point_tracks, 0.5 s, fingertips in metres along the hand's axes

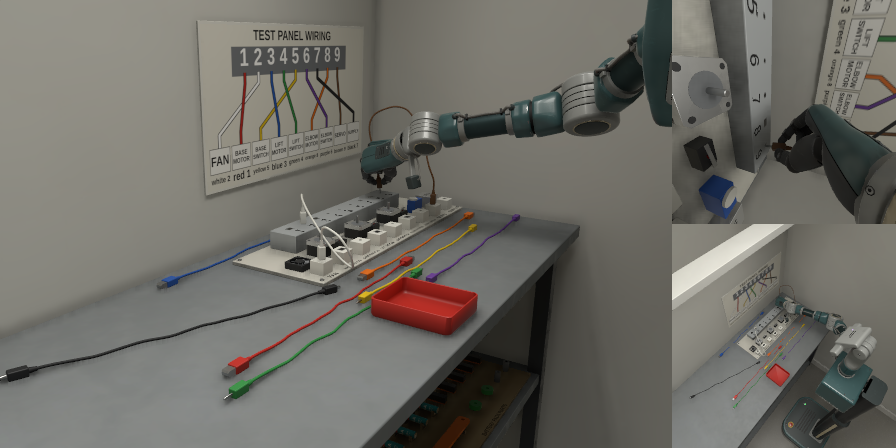R 102 -101 1514, 11 40 91, -99 -6 14, 0, tips 14 36 124, 16 58 125, 6 45 63, -10 43 56, -22 42 51. Base. Camera 399, 1 -96 -28
0: (375.6, 154.8, 1.405)
1: (382.4, 180.1, 1.513)
2: (373.9, 179.7, 1.516)
3 thumb: (0.014, 0.036, 0.124)
4 index: (0.016, 0.058, 0.125)
5 middle: (0.006, 0.045, 0.063)
6 ring: (-0.010, 0.043, 0.056)
7 little: (-0.022, 0.042, 0.051)
base: (0.000, 0.000, 0.000)

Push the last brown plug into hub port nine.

0: (376.0, 156.4, 1.408)
1: (382.9, 181.7, 1.515)
2: (374.4, 181.4, 1.518)
3 thumb: (0.019, 0.062, 0.113)
4 index: (0.021, 0.032, 0.112)
6 ring: (-0.011, 0.042, 0.056)
7 little: (-0.022, 0.041, 0.051)
base: (0.000, 0.000, -0.001)
